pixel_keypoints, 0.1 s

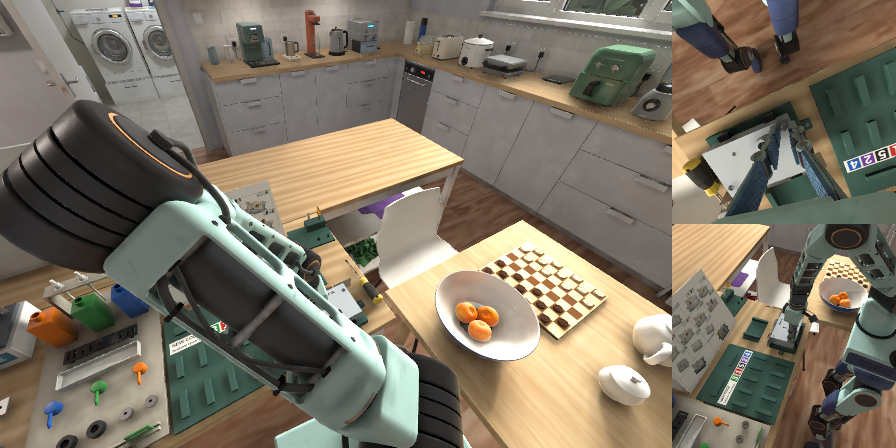R -69 277 713, 1 72 69, -94 24 -24, 16. Base. Camera 772, 0 -73 -69

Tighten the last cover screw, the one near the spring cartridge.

R469620499481650500465659497 B500500500
